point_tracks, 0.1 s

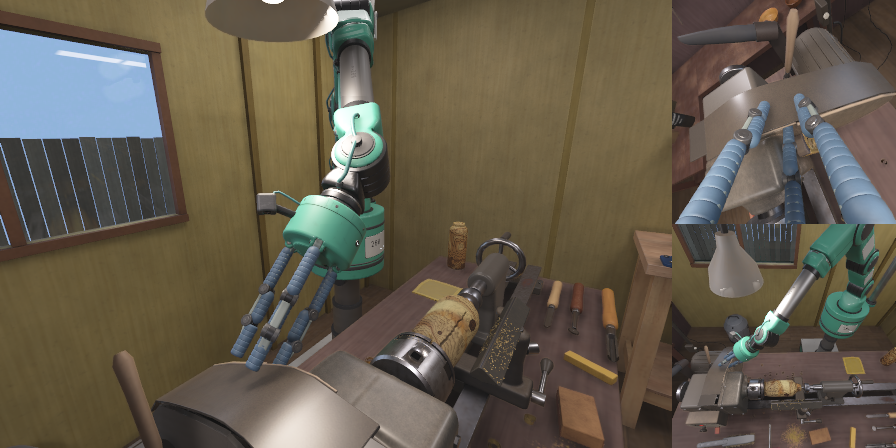R -88 151 349, -43 82 -39, -85 -22 48, 42. Camera 1434, -3 -96 -26
0: (307.4, 263.6, 0.395)
1: (279.4, 365.8, 0.334)
2: (240.1, 342.7, 0.364)

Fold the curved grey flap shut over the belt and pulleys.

0: (309.1, 266.3, 0.397)
1: (281.6, 368.5, 0.336)
2: (242.3, 345.3, 0.366)
